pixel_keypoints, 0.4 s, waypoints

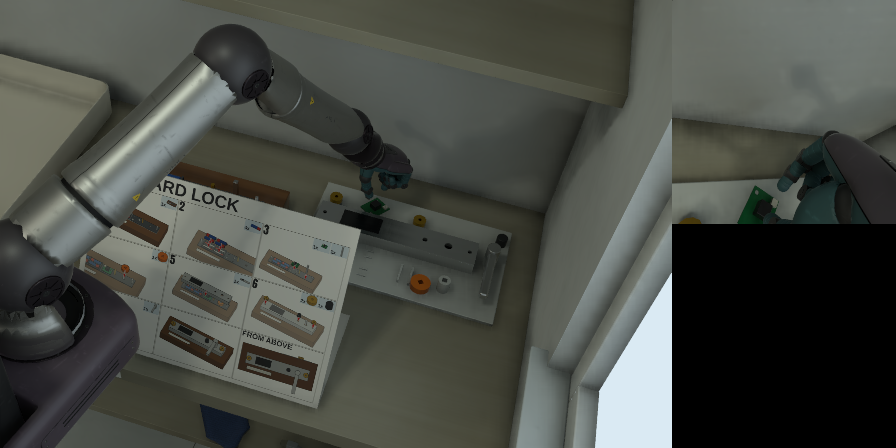R 78 -66 1550, -10 68 73, 77 -41 49, 12, tips 16 28 124, 15 66 125, 7 44 74, -10 40 66, -21 39 60. Base. Camera 1938, 9 -68 -73

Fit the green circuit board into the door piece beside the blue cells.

R546396518533469518544461516t500500500i500500500m500500500r500500500l500500500
